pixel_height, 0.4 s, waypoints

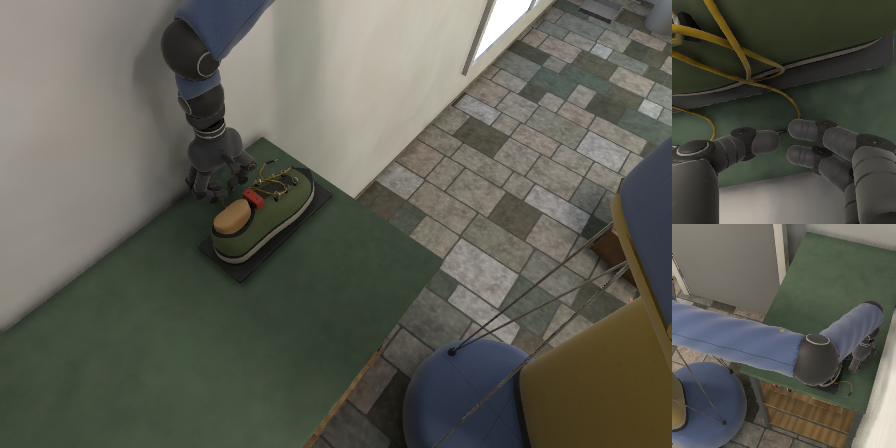R -210 763 575, 0 100 -1, -82 -1 -58, 7, tips 0 -16 158, 15 14 160, -15 14 160. Base. Camera 792, 4 84 54, 100 -5 0

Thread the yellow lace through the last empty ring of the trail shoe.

R222189027501417500499t500501500i500500500m500500500 B500500500
